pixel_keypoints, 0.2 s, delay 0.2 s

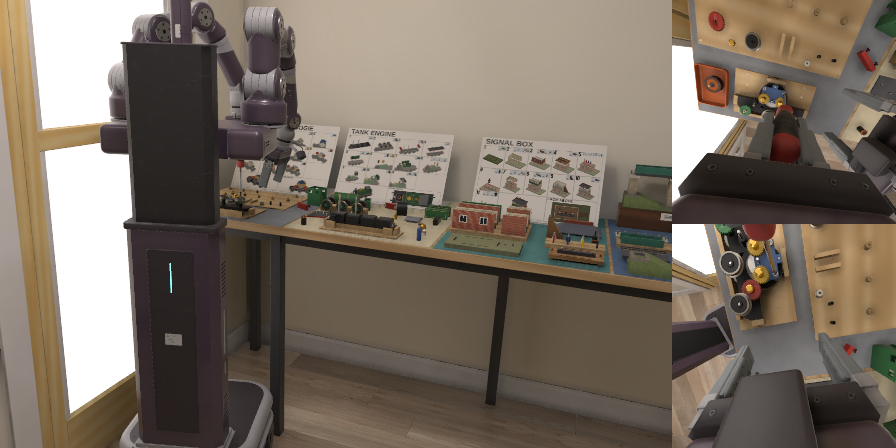R -222 -148 2046, -31 88 36, 37 -23 90, 94. L -330 -247 2069, -4 97 24, 94 12 -32, 30. Base. Camera 507, 3 -97 -26

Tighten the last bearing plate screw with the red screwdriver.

R444385500425438498443430502 L405336499411389506399389493 B500500500
